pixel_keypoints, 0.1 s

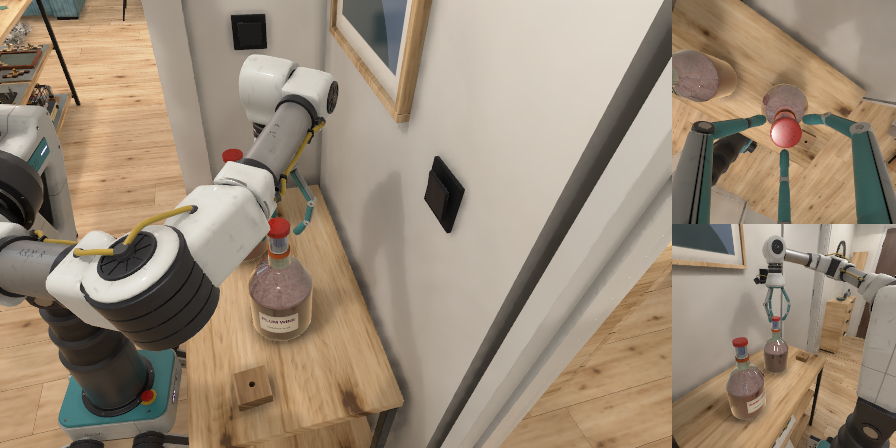R -115 3 843, -5 73 68, 31 66 -69, 63, tips 0 -37 199, 33 20 199, -33 20 199. Camera 1649, 6 -73 -68

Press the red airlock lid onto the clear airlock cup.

R438426497436478500445523495t500498500i500500500m498500500
